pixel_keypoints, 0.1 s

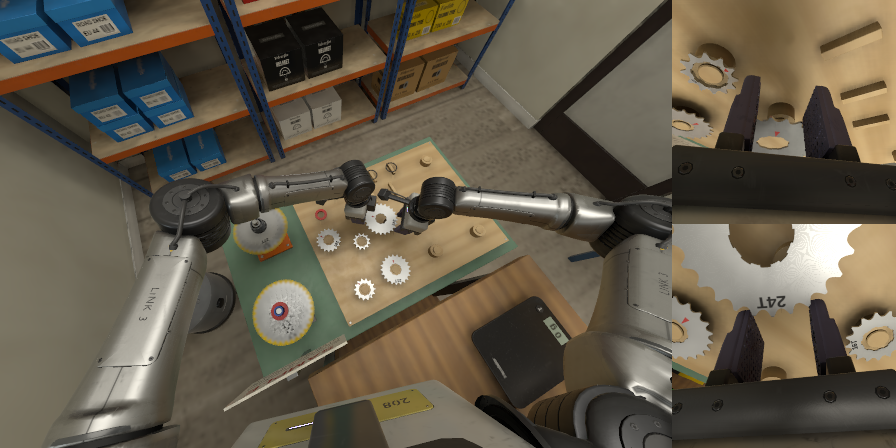R 198 -3 665, -16 31 94, 24 -91 34, 40. L 72 -32 676, 16 39 91, 24 -91 35, 38. Base. Camera 692, 0 -36 -93

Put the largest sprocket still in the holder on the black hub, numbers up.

R568475448547510460552487456 L503444461511467463506489468
